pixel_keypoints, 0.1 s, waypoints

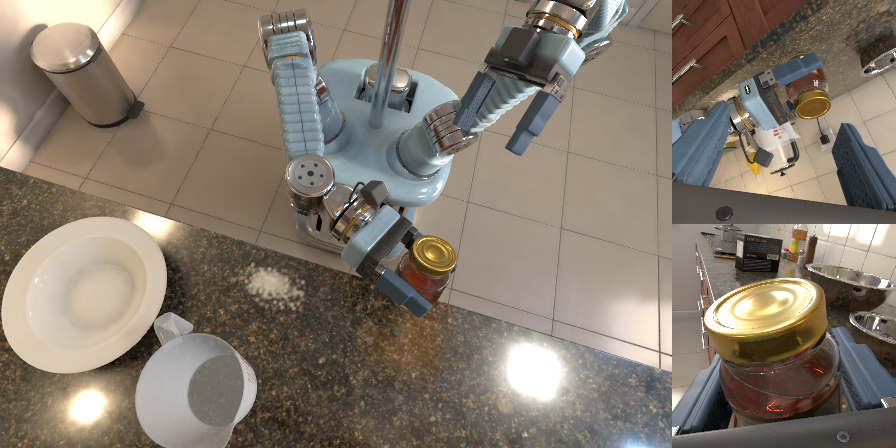R 131 84 538, 76 63 -18, -58 53 -62, 73. L 201 -122 520, -44 85 30, 49 51 -71, 82. Camera 1533, 3 -39 -92

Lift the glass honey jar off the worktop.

R551455561626506563610547562 L702238471667392468641368511
